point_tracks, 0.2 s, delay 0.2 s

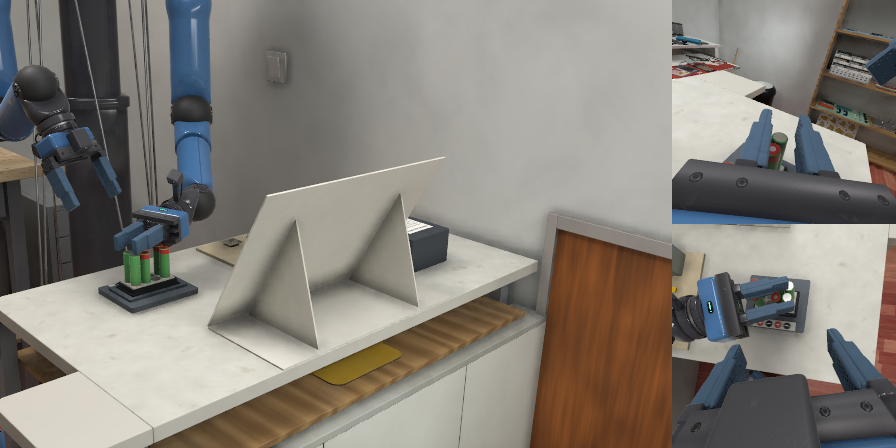R -442 -51 1374, 45 89 3, -46 26 -85, 94. L -370 34 1352, -39 35 -85, -92 -16 35, 28. Base. Camera 562, 4 -95 -31
0: (61.3, 135.7, 1.371)
1: (114.0, 188.0, 1.422)
2: (67.7, 202.2, 1.325)
10: (167.1, 219.0, 1.455)
11: (117.2, 239.8, 1.361)
12: (139.4, 244.4, 1.344)
base: (0.000, 0.000, 0.000)

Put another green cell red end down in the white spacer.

0: (61.3, 135.7, 1.370)
1: (114.0, 188.0, 1.422)
2: (67.7, 202.3, 1.325)
10: (169.1, 214.9, 1.454)
11: (117.9, 235.0, 1.361)
12: (142.2, 239.7, 1.342)
